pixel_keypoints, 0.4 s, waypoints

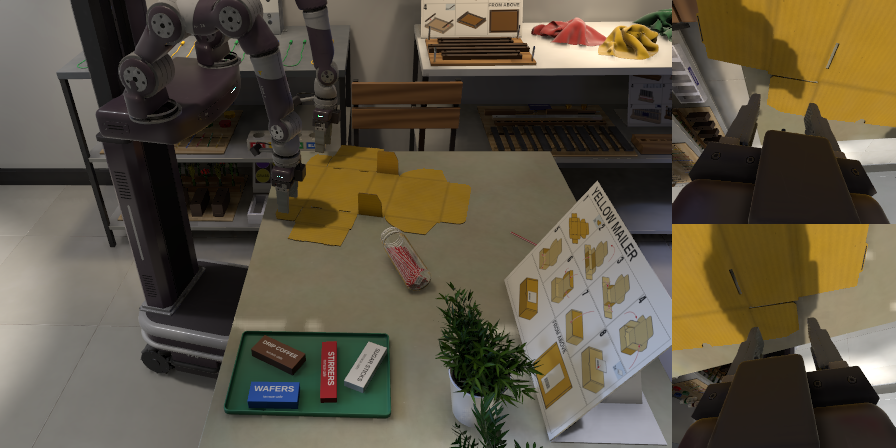R -126 -62 1555, -2 77 64, -26 61 -75, 60. L -40 -246 1821, -7 85 52, -26 49 -83, 60. Base. Camera 1628, -3 -82 -57

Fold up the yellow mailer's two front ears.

R449413505455457505445484505 L488331505483393505490379505 B500500500
